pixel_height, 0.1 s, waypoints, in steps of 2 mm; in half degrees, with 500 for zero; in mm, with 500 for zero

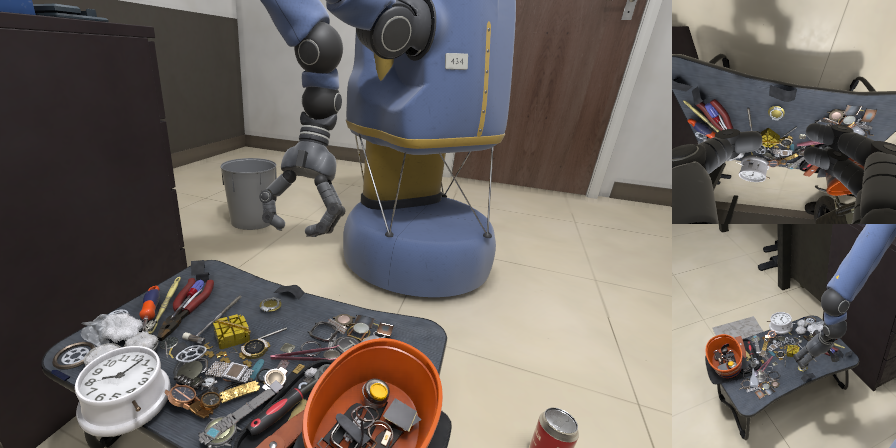R -70 319 681, -17 90 -39, 94 3 -33, 50, tips 0 -37 160, 15 35 161, -15 35 161. Camera 717, 1 40 91, 100 -3 0

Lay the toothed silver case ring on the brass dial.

done
